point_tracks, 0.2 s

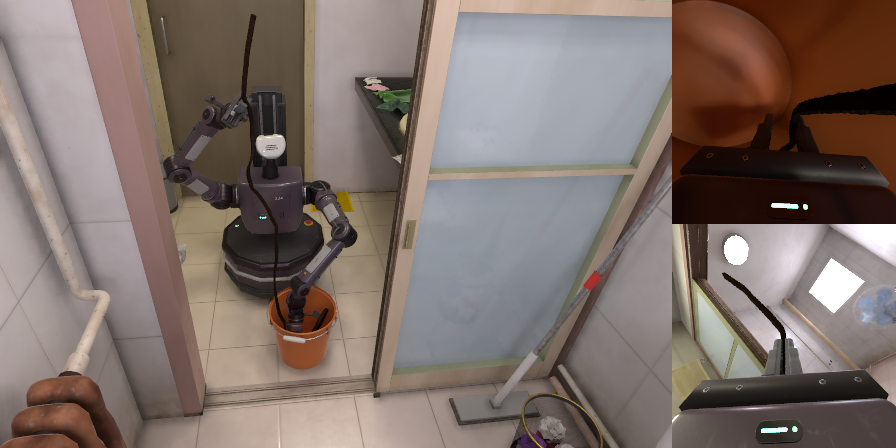R -284 -375 1339, 45 2 -89, -46 86 -21, 4. L -169 533 1840, 0 100 8, 13 8 -99, 30. Camera 1556, 4 -83 -56
0: (234.2, 110.5, 1.446)
1: (245.5, 99.1, 1.341)
2: (241.6, 105.3, 1.336)
10: (295.2, 320.2, 1.830)
11: (295.7, 349.9, 1.816)
12: (295.3, 345.6, 1.865)

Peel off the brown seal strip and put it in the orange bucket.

0: (234.2, 110.4, 1.446)
1: (245.2, 99.6, 1.341)
2: (241.9, 104.8, 1.336)
10: (295.2, 320.2, 1.831)
11: (295.7, 349.9, 1.816)
12: (295.3, 345.6, 1.865)
